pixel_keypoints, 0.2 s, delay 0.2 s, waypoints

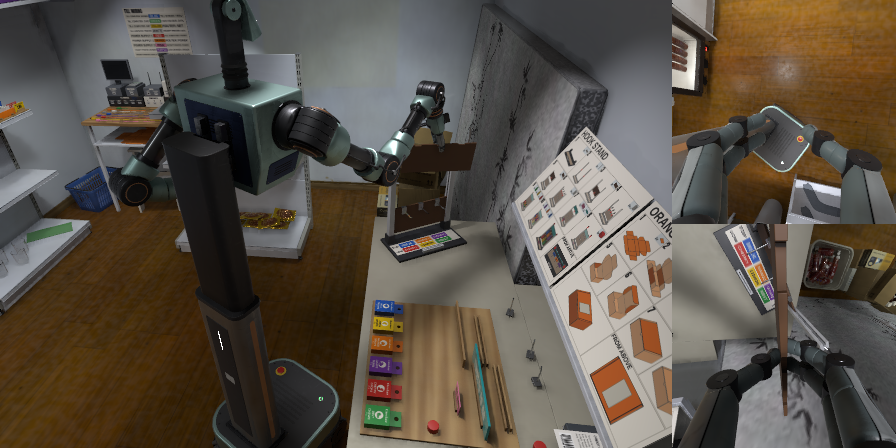R 377 -279 1559, 32 61 72, -7 -75 66, 0, tips 0 -10 145, 12 7 146, -12 6 147. L -467 52 1606, -29 88 37, 10 -35 93, 39, tips 0 29 146, 12 -28 146, -12 -28 147. Base. Camera 1878, -3 -84 -55

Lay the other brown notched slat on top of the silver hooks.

R587318523593362519590358520t500528483i500480489m500477487 L380476500378514503370525497t500500500i500500500m500500500 B500500500
